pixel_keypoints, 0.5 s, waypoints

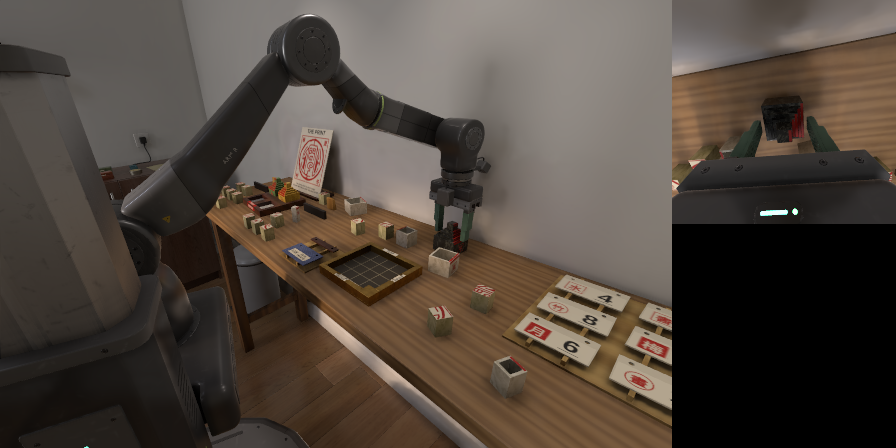R 282 16 764, 6 91 40, 55 31 -77, 64. Base. Camera 396, -6 -91 -41

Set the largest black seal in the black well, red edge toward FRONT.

R618447510599507513629526506 B500500500
